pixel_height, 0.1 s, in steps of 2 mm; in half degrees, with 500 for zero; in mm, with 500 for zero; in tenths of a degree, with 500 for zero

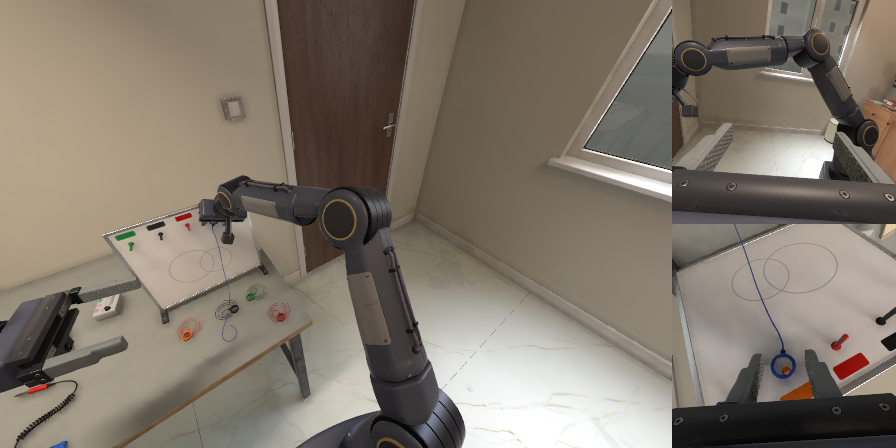R -359 446 575, -61 68 41, -77 -40 -49, 45. L -317 331 207, 89 7 44, 45 -9 -89, 110. Base. Camera 1503, 0 62 78, 100 0 0

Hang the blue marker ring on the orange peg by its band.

R213221529500500500505 L122310586500500500500
